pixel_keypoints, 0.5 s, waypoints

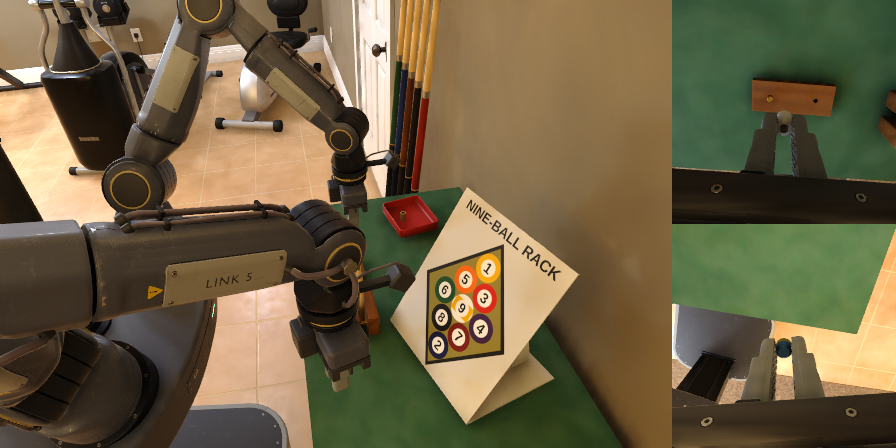R 1 193 608, 7 78 62, 39 55 -74, 12. L 36 3 1007, 7 78 62, 13 61 -78, 11. Base. Camera 732, -7 -78 -62

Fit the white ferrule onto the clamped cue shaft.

R493629500497713493503732507 L513399376517486389516477382 B500500500
